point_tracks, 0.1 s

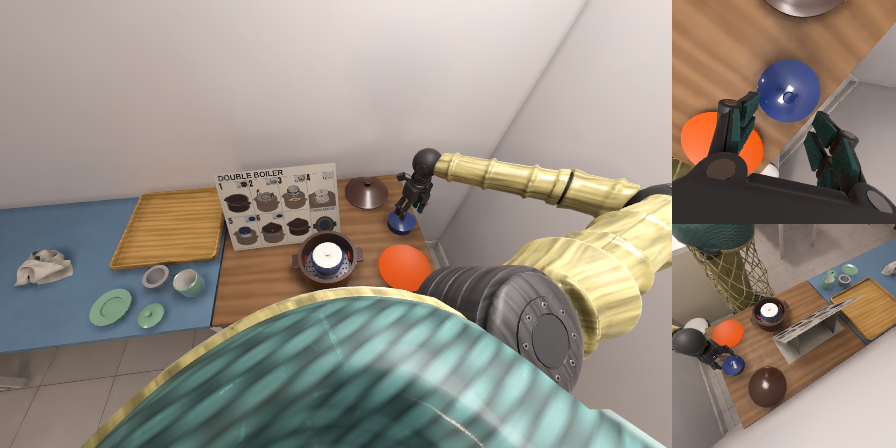R 277 -51 941, 0 58 81, 90 -36 26, 70. Head -35 54. Camera 849, 0 -58 -81
0: (416.5, 187.3, 0.843)
1: (398.2, 213.6, 0.929)
2: (417.6, 205.5, 0.952)
head: (-0.614, 0.945)

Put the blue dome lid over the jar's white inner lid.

0: (413.7, 188.4, 0.861)
1: (399.5, 212.7, 0.951)
2: (411.7, 207.6, 0.966)
